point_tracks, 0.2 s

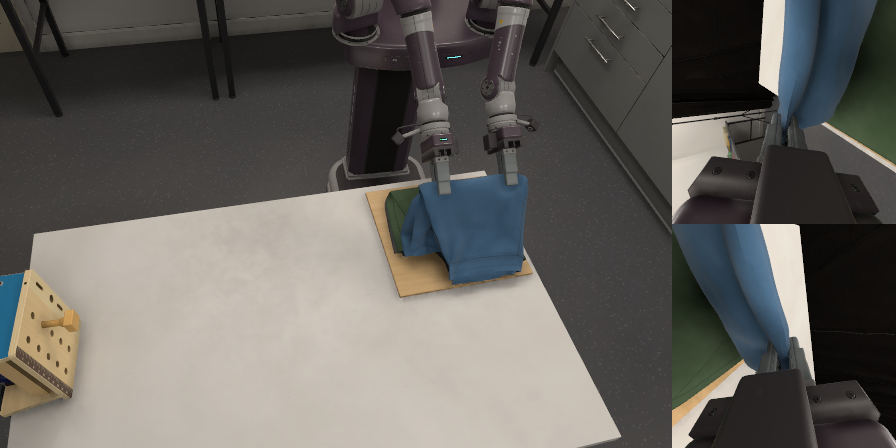R 244 -78 1242, 11 99 -5, 14 -7 -99, 17. L 411 -103 1278, 11 99 -4, -14 6 99, 11. Base. Camera 1139, 5 -60 -80
0: (434.8, 137.6, 1.248)
1: (438.4, 190.0, 1.260)
2: (443.9, 187.9, 1.224)
10: (502.0, 129.7, 1.283)
11: (505.5, 180.5, 1.293)
12: (511.4, 178.8, 1.263)
base: (0.000, 0.000, 0.000)

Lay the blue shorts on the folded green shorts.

0: (430.8, 134.7, 1.273)
1: (434.4, 186.0, 1.285)
2: (439.0, 184.4, 1.253)
10: (497.1, 127.1, 1.308)
11: (500.3, 176.9, 1.319)
12: (505.5, 175.5, 1.291)
